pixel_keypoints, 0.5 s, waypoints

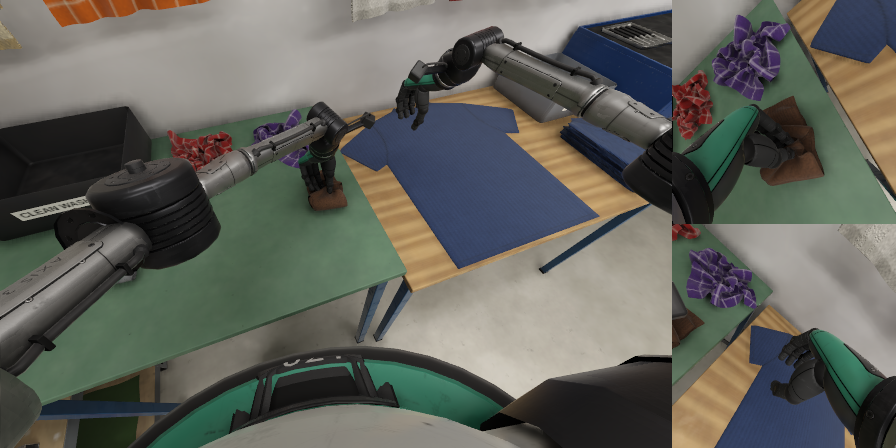R 181 -260 664, 0 56 83, -42 -75 51, 34, tips 15 22 124, 21 72 125, 4 71 125, -12 72 121, -27 74 109. L -23 -100 709, 14 76 63, 45 52 -73, 2, tips 15 -35 126, 22 -52 126, 4 -53 127, -13 -48 122, -28 -49 110. Base. Head -9 54. Camera 1424, 0 -57 -82

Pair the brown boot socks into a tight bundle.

R584267500577351503566335498t500500500i500501500m500500500r500500500l500500500 L481376505493445493486435517t501510498i499485499m500483499r500481500l500480500 B500500500
